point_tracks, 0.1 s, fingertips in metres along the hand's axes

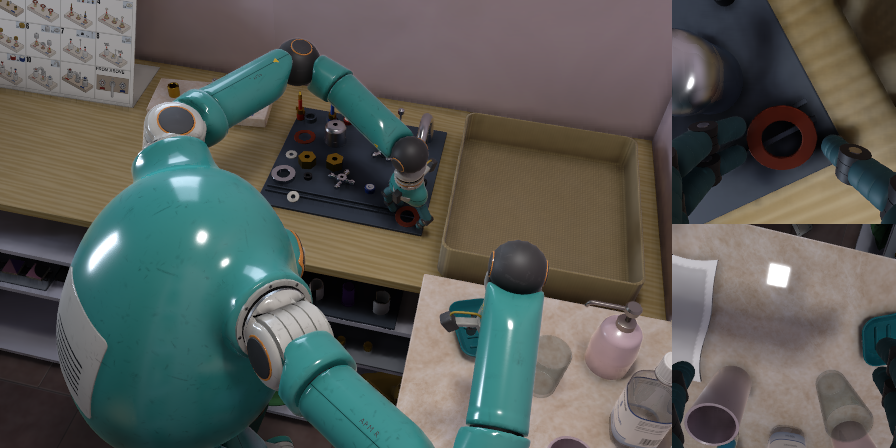R 224 216 1081, -2 68 73, -1 -73 68, 126, tips 0 -75 146, 12 74 147, -12 74 147. L 160 -23 1612, 7 47 88, 68 62 -39, 54, tips 0 36 146, 12 -35 147, -12 -35 147. Base. Camera 1187, 1 -68 -73
0: (500.2, 320.9, 0.993)
1: (493.5, 412.7, 1.031)
2: (478.1, 327.2, 1.130)
3 thumb: (0.000, -0.075, 0.146)
4 index: (0.012, 0.074, 0.147)
5 middle: (-0.012, 0.074, 0.147)
10: (407.9, 184.6, 1.507)
11: (419.2, 223.0, 1.598)
12: (395.0, 202.6, 1.626)
13 thumb: (0.000, 0.036, 0.146)
14 index: (0.012, -0.035, 0.147)
15 middle: (-0.012, -0.035, 0.147)
base: (0.000, 0.000, 0.000)

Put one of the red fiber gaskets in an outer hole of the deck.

0: (500.3, 320.9, 0.993)
1: (493.5, 412.6, 1.031)
2: (478.2, 327.2, 1.130)
10: (407.9, 184.6, 1.507)
11: (417.5, 221.7, 1.600)
12: (396.4, 203.8, 1.625)
13 thumb: (0.000, 0.031, 0.146)
14 index: (0.012, -0.030, 0.147)
15 middle: (-0.012, -0.030, 0.147)
